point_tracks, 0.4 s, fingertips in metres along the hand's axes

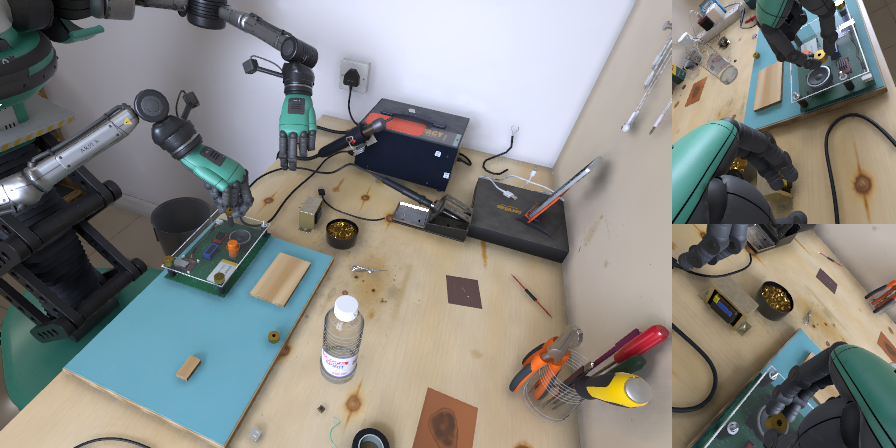R -202 -30 750, -8 77 63, 99 14 -5, 10, tips 15 33 124, 24 56 125, 6 59 125, -11 42 58, -22 41 53. L -102 -141 865, -7 76 64, -3 -65 76, 25, tips 15 -27 124, 24 -67 125, 6 -68 125, -10 -40 66, -21 -39 59. Base. Camera 558, 7 -77 -64
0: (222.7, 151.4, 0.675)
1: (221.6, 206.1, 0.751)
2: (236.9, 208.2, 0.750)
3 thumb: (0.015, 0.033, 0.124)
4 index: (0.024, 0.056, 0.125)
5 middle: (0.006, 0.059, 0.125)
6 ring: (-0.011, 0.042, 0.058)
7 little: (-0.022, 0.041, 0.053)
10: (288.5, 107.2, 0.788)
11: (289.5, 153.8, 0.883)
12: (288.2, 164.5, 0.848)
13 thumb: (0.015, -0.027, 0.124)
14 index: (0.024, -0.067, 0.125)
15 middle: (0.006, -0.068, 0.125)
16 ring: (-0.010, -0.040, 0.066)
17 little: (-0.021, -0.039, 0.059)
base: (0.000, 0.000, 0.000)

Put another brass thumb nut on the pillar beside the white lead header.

0: (221.9, 148.4, 0.700)
1: (223.4, 201.9, 0.776)
2: (233.4, 203.1, 0.776)
3 thumb: (0.016, 0.039, 0.123)
4 index: (0.023, 0.053, 0.124)
5 middle: (0.006, 0.058, 0.124)
10: (288.7, 107.1, 0.788)
11: (289.6, 153.4, 0.884)
12: (288.2, 164.8, 0.847)
13 thumb: (0.015, -0.025, 0.125)
14 index: (0.023, -0.068, 0.126)
15 middle: (0.006, -0.069, 0.126)
16 ring: (-0.010, -0.040, 0.067)
17 little: (-0.021, -0.039, 0.060)
